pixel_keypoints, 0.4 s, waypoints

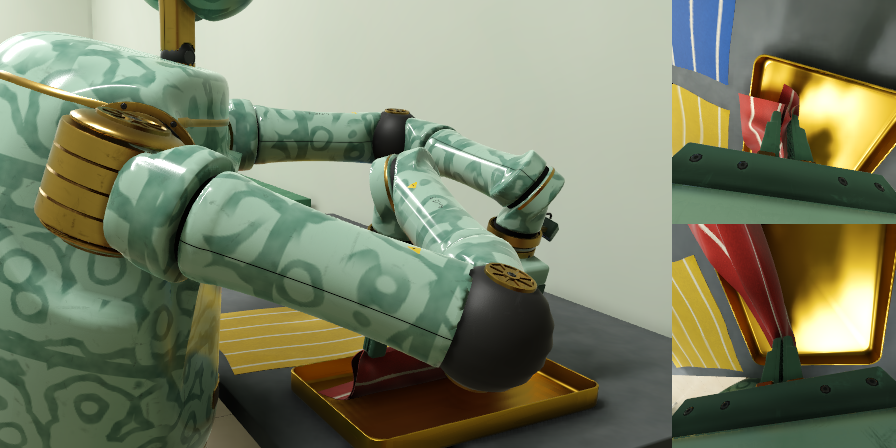R 48 147 881, -15 90 41, 46 43 -78, 2. L 210 140 997, -15 90 42, 46 43 -77, 10. Base. Camera 400, 3 -98 -20

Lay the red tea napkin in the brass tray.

R580598453550710467560732464 L694567465671685478659666474 B500500500
